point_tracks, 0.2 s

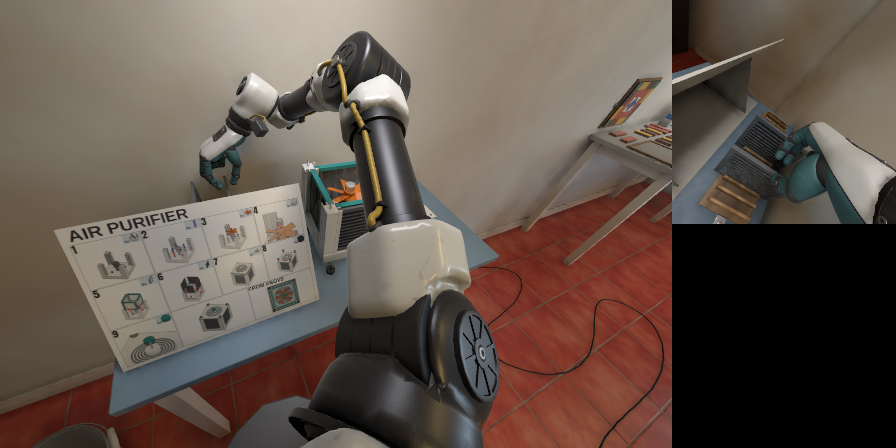R -281 -108 658, -9 71 70, -90 24 -36, 19, tips 15 30 124, 24 64 126, 6 64 125, -10 40 66, -22 39 60. Base. Head -64 42. Camera 610, 9 -71 -70
0: (213.4, 136.1, 0.574)
1: (232.8, 179.1, 0.665)
2: (216.4, 181.9, 0.651)
3: (0.015, 0.030, 0.124)
4: (0.024, 0.064, 0.126)
5: (0.006, 0.064, 0.125)
6: (-0.010, 0.040, 0.066)
7: (-0.022, 0.039, 0.060)
base: (0.000, 0.000, 0.000)
head: (-1.115, 0.734)

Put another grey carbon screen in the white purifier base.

0: (215.7, 144.9, 0.588)
1: (234.4, 185.8, 0.679)
2: (218.4, 188.7, 0.665)
5: (0.006, 0.063, 0.125)
7: (-0.021, 0.039, 0.059)
head: (-1.113, 0.733)
